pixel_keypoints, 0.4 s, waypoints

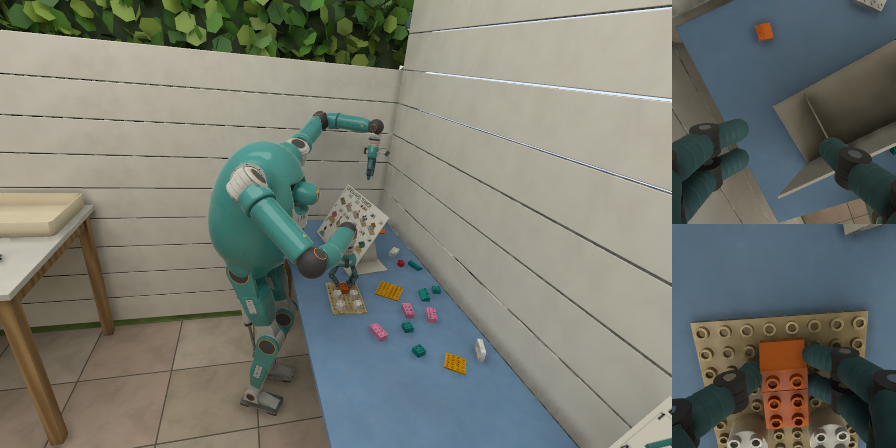R 28 237 1388, -6 90 44, 99 -1 17, 25, tips 0 -22 145, 12 21 147, -12 21 146. L 167 -247 1734, -10 90 42, -18 40 -90, 49, tips 0 34 146, 12 -33 147, -12 -33 147. Base. Camera 827, 9 -90 -42

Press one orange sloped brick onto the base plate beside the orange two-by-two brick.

R508548500499587499512586501t500498500i500502500m500502500 L540410521539446526534441516t500498500i500502500m500502500 B500500500
